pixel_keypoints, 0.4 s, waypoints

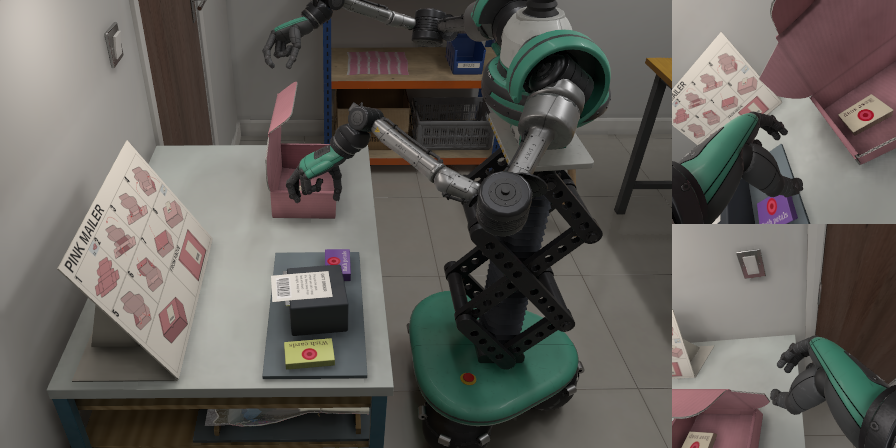R -148 -427 1685, -16 98 -9, -96 -14 24, 33, tips 15 23 124, 24 71 125, 7 71 125, -10 40 66, -22 39 60. L -43 -64 1420, 0 81 58, 100 0 0, 71, tips 15 -4 124, 24 -90 125, 6 -90 125, -10 -40 66, -22 -39 59. Base. Camera 901, 0 -81 -58

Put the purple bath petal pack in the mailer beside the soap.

R451195500452260501435258499t500501500i500500500m500500500r500500499l500500500 L500445450522516453477516453t500500500i500500500m500500500r500500500l500500500 B500500500
